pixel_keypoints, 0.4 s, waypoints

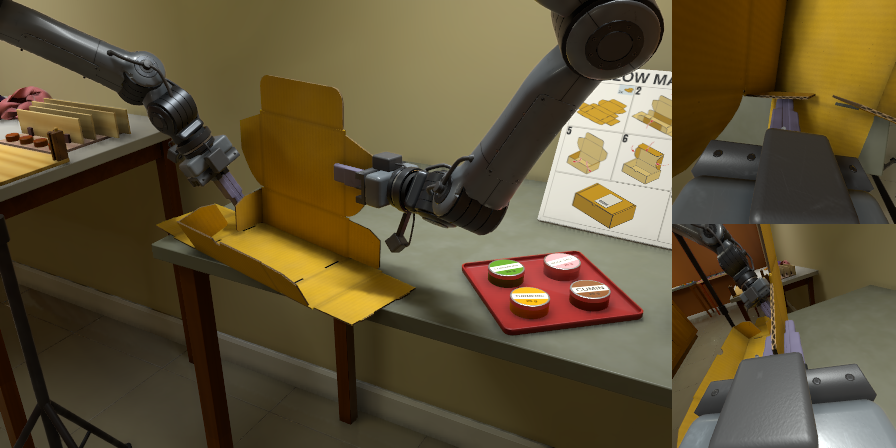R 14 -85 1121, -68 -24 69, 73 -26 63, 6. L -182 -42 1290, 53 77 37, -65 64 -40, 0. Base. Camera 532, -5 -91 -41

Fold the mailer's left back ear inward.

R561452498503434500511430497 L383401465419476481427462481 B500501500
